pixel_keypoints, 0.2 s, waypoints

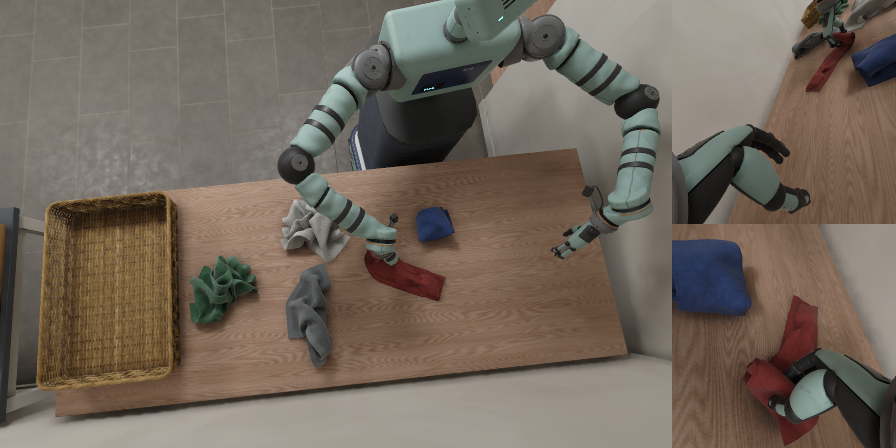R 145 85 1146, -25 -10 96, 63 74 24, 7, tips 14 31 103, 18 50 104, 3 51 104. L 641 52 1037, 1 20 98, 61 -78 15, 46, tips 13 -10 105, 18 -69 106, 3 -69 106. Base. Camera 1186, -1 -20 -98

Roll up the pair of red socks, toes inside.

R564555503544536499547542499t500506498i499496499m500498499 L751515500729510501716541499t500500500i500500500m500500500
